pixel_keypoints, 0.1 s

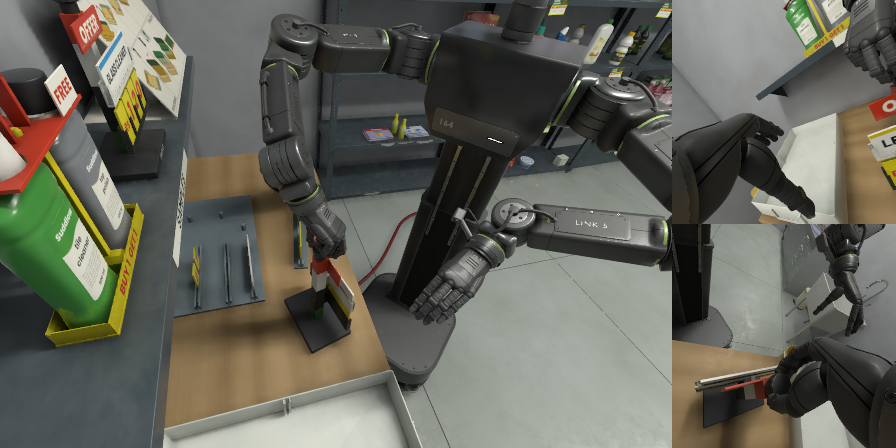R -29 46 647, -25 65 72, 92 39 -3, 25, tips 12 20 104, 20 57 106, 5 59 105, -8 34 53, -18 33 48. L 161 135 578, -48 75 46, 56 -14 82, 81, tips 13 10 103, 18 -89 104, 3 -90 105, -11 -90 102, -24 -88 86. Base. Camera 1609, 7 -71 -70

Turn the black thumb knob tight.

R494477485480525508488542491t501510498i499493498m500494498r500500499l501500498 L634540500598599500579627500 B500500500
